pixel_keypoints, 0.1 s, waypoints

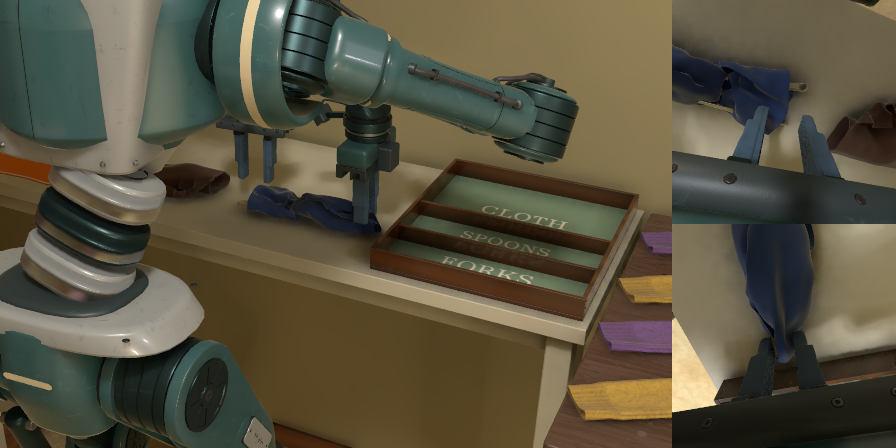R 44 -19 1505, -1 89 47, 43 -42 80, 21. L -124 -81 1575, -2 89 46, -94 -18 30, 32. Base. Camera 719, 1 -89 -46

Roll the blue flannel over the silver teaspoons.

R530367500524485501534471499 L419312500 B500500500
